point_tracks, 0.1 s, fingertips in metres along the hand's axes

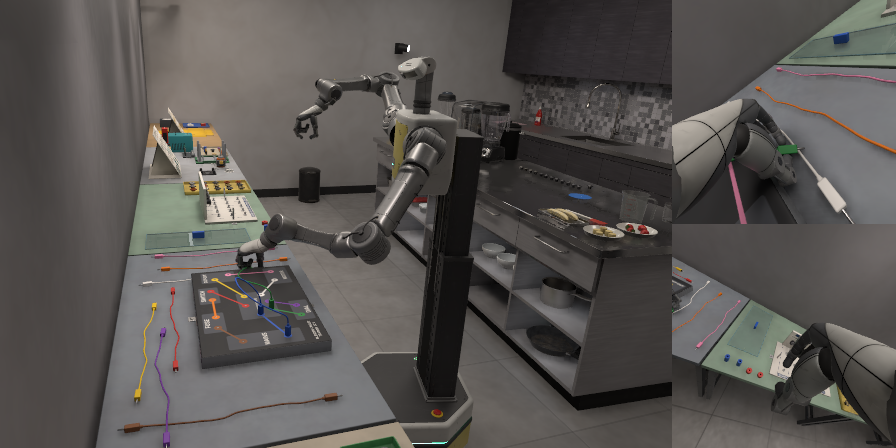R -131 -375 2215, -4 97 25, -99 0 -15, 14, tips 16 29 122, 18 72 124, 7 47 80, -11 43 72. L -309 166 1815, -11 88 47, 99 14 -3, 7, tips 17 -34 122, 18 -68 124, 7 -48 80, -11 -44 71. Base. Camera 759, 4 -95 -32
0: (305.8, 109.5, 2.184)
1: (309.1, 137.6, 2.217)
2: (301.4, 137.4, 2.212)
3 thumb: (0.016, 0.029, 0.122)
4 index: (0.018, 0.072, 0.124)
5 middle: (0.007, 0.047, 0.080)
6 ring: (-0.011, 0.043, 0.072)
10: (250.1, 240.5, 1.759)
11: (252.9, 269.7, 1.815)
12: (245.4, 268.6, 1.816)
13 thumb: (0.017, -0.034, 0.122)
14 index: (0.018, -0.068, 0.124)
15 middle: (0.007, -0.048, 0.080)
16 ring: (-0.011, -0.044, 0.071)
base: (0.000, 0.000, 0.000)

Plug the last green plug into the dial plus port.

0: (305.8, 109.5, 2.184)
1: (309.1, 137.5, 2.217)
2: (301.3, 137.4, 2.212)
5 middle: (0.007, 0.047, 0.081)
6 ring: (-0.011, 0.044, 0.072)
10: (250.1, 240.7, 1.759)
11: (252.1, 269.7, 1.816)
12: (246.3, 268.9, 1.816)
13 thumb: (0.018, -0.039, 0.122)
14 index: (0.019, -0.062, 0.124)
15 middle: (0.007, -0.048, 0.079)
16 ring: (-0.011, -0.043, 0.071)
